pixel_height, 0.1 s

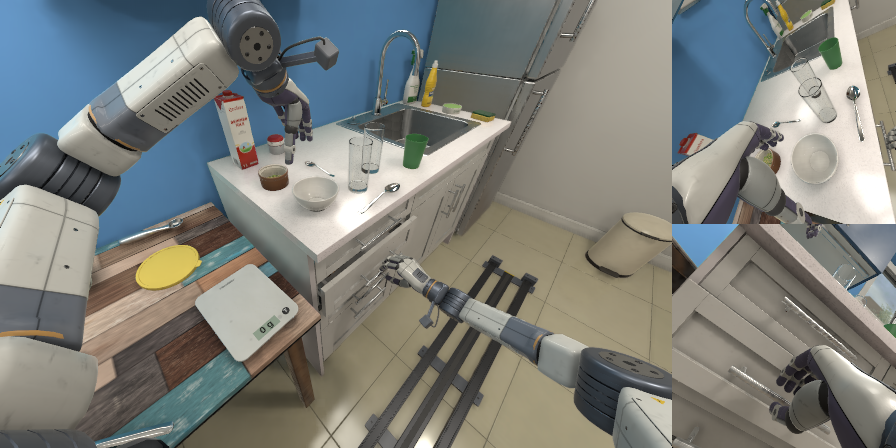R 167 641 492, -53 65 55, -45 -76 47, 22, tips 15 28 124, 21 65 125, 4 64 125, -12 63 122, -28 66 109. L -78 206 488, 0 100 0, -21 0 -98, 96, tips 15 12 123, 21 -106 124, 4 -106 125, -13 -107 122, -28 -104 102. Base. Head 12 41. Camera 693, 0 66 76, 100 0 0

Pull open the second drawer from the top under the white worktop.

R382272040500500500493t500504500i500496500m500495500r500494500l501495500 L298145487 B500500500
